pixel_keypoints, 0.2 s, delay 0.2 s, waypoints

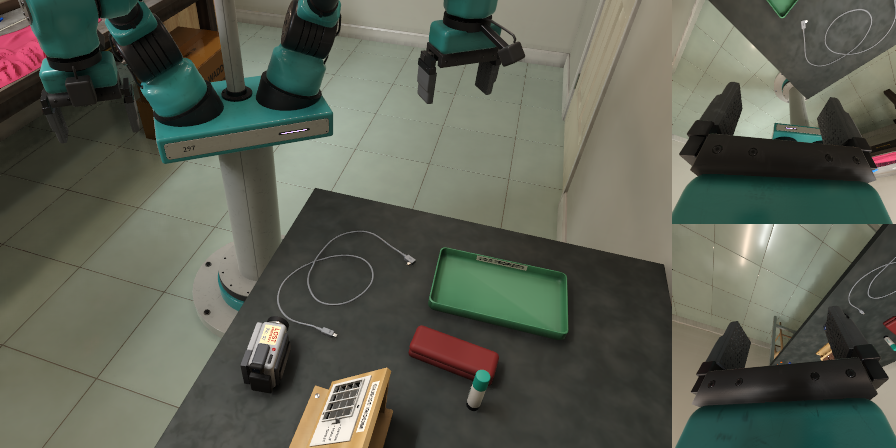R -366 -153 791, 0 75 67, 95 -20 23, 94. L 193 -221 829, -1 75 67, -95 20 -23, 94. Camera 743, 0 -75 -67

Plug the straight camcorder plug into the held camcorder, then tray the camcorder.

R238250502242367511291358491 L622195499583313502635301497
